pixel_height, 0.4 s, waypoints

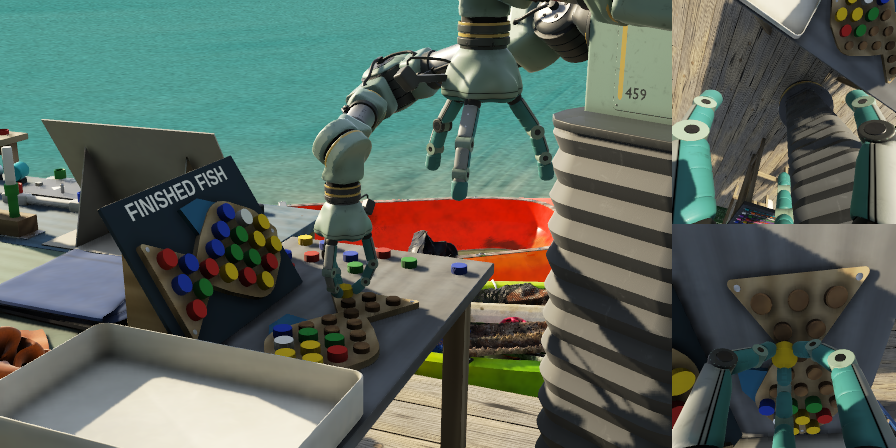R 7 545 1404, 0 100 0, 51 0 -86, 23, tips 0 -18 146, 17 10 146, -17 10 146. L 169 261 1041, 0 100 0, -58 0 81, 142, tips 0 82 147, 71 -41 147, -71 -41 147. Base. Camera 601, 0 30 95, 100 1 0

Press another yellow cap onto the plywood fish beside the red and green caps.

R354312053500491501485t500523487i472483480m528484480 L478171340 B500500500
